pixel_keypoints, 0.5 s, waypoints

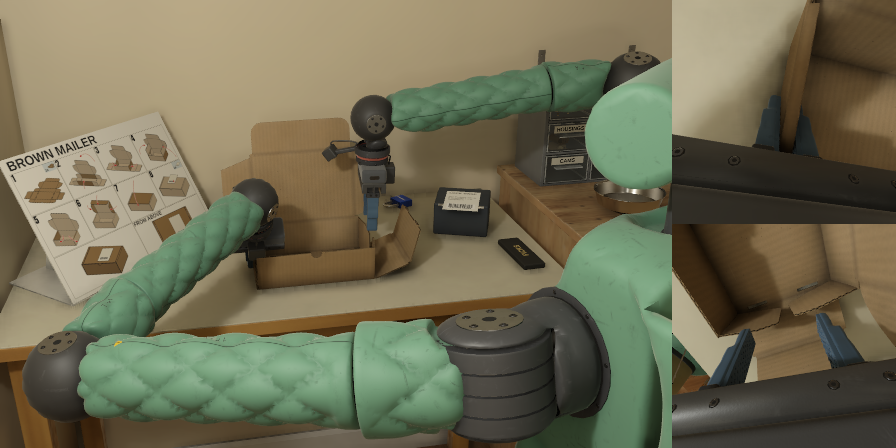R 70 -15 1577, -1 91 42, -5 -42 91, 66. L -164 75 1577, -8 55 83, 99 -9 15, 9. Camera 698, -2 -92 -38

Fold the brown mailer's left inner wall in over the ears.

R549397479533486500550460485 L419512502424556502413558503
